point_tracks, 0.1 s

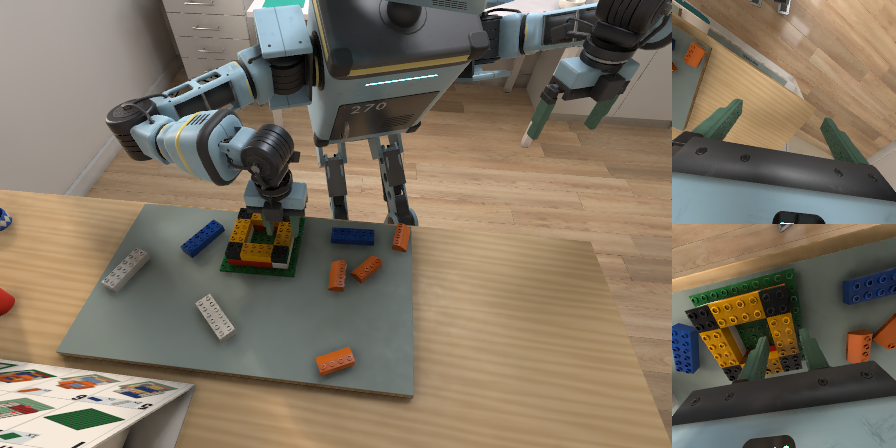R -112 11 773, 1 63 78, 100 7 -7, 42. L 413 -177 665, 0 63 77, 97 -19 15, 110. Base. Camera 683, 0 -63 -77
0: (274.1, 188.2, 0.680)
1: (267.2, 227.3, 0.775)
2: (296.4, 229.4, 0.771)
10: (599.8, 60.6, 0.572)
11: (593.9, 119.8, 0.675)
12: (531.2, 130.6, 0.655)
base: (0.000, 0.000, 0.000)

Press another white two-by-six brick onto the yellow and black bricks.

0: (257.2, 180.4, 0.657)
1: (251.6, 221.3, 0.752)
2: (282.5, 224.3, 0.747)
10: (599.9, 60.5, 0.572)
11: (593.9, 119.7, 0.675)
12: (531.2, 130.5, 0.655)
